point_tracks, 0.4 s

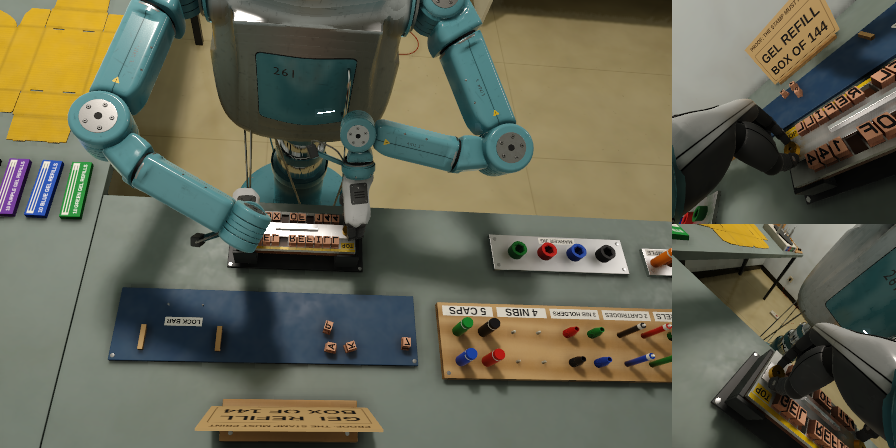R -188 0 1031, -10 46 88, -4 -89 46, 8, tips 15 30 124, 16 62 126, 6 43 71. L 27 9 1047, -10 46 88, -18 -88 44, 8, tips 15 -30 124, 16 -63 125, 7 -43 71. Base. Camera 1017, 10 -45 -89
0: (240.8, 193.9, 0.925)
1: (244.7, 229.2, 1.024)
2: (245.2, 217.2, 1.037)
3: (0.015, 0.030, 0.124)
4: (0.016, 0.062, 0.126)
5: (0.006, 0.043, 0.071)
10: (355.1, 198.9, 0.942)
11: (346.4, 221.7, 1.054)
12: (348.9, 233.3, 1.041)
13: (0.015, -0.030, 0.124)
14: (0.016, -0.063, 0.125)
15: (0.007, -0.043, 0.071)
base: (0.000, 0.000, 0.000)

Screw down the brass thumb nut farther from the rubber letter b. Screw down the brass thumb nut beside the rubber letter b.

0: (240.7, 194.1, 0.924)
1: (243.5, 227.5, 1.026)
2: (246.0, 219.2, 1.035)
3: (0.017, 0.044, 0.120)
4: (0.018, 0.048, 0.121)
5: (0.006, 0.043, 0.067)
10: (355.2, 199.0, 0.942)
11: (347.8, 223.4, 1.052)
12: (347.6, 231.7, 1.043)
13: (0.017, -0.043, 0.120)
14: (0.018, -0.049, 0.121)
15: (0.007, -0.043, 0.067)
